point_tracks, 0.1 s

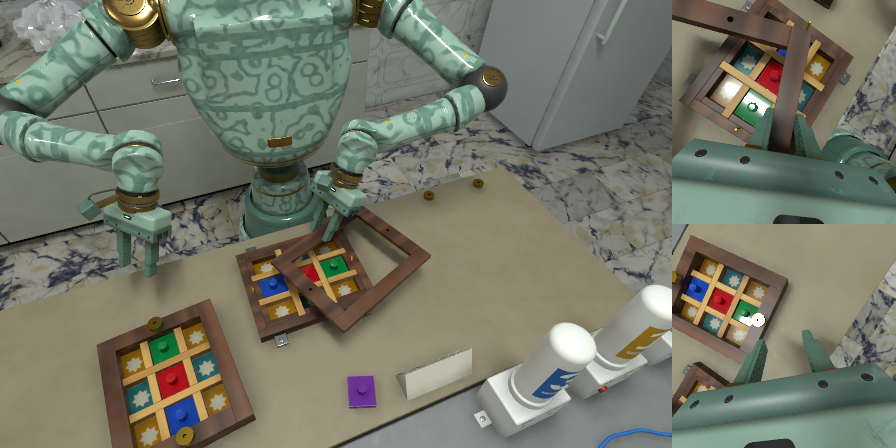R -373 76 772, -19 90 39, -92 -31 26, 50. L -31 15 895, -36 83 42, -69 -54 48, 29. Base. Camera 761, 1 -67 -74
0: (137.0, 205.0, 0.725)
1: (151.6, 269.8, 0.763)
2: (122.3, 257.5, 0.781)
10: (341.2, 181.7, 0.845)
11: (313.4, 223.8, 0.907)
12: (328.6, 236.1, 0.883)
base: (0.000, 0.000, 0.000)

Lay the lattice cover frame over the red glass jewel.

10: (329.5, 182.3, 0.844)
11: (302.8, 222.6, 0.910)
12: (312.3, 233.6, 0.888)
